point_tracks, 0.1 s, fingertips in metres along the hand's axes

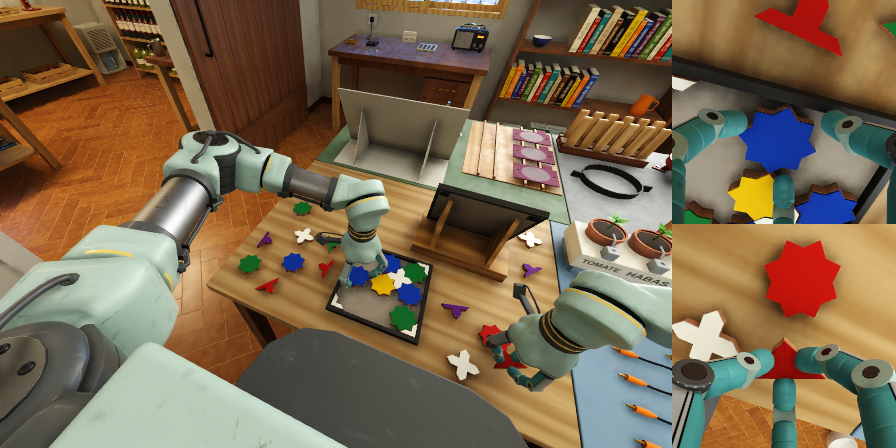R 333 264 500, 0 68 74, 87 37 -33, 17, tips 0 -17 146, 16 9 146, -12 7 146. L 54 119 663, 0 68 73, -39 -68 62, 62, tips 0 39 146, 34 -19 147, -33 -20 147. Base. Head 23 47. Camera 601, 0 -68 -74
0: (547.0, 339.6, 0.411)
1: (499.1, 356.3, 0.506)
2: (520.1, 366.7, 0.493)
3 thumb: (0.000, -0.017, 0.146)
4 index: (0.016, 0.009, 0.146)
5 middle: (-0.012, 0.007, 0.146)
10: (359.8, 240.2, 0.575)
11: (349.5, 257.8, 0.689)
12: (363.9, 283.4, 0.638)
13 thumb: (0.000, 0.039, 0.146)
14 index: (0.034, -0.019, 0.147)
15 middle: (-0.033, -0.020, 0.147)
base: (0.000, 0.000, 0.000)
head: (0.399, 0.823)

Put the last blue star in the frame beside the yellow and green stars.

0: (505.3, 312.8, 0.437)
1: (471.0, 337.6, 0.526)
2: (482.2, 338.9, 0.525)
3 thumb: (0.000, -0.012, 0.143)
4 index: (0.010, 0.005, 0.143)
5 middle: (-0.007, 0.003, 0.144)
10: (355.5, 236.1, 0.570)
11: (345.5, 253.7, 0.685)
12: (360.7, 281.1, 0.630)
13 thumb: (0.000, 0.042, 0.146)
14 index: (0.037, -0.021, 0.147)
15 middle: (-0.037, -0.021, 0.147)
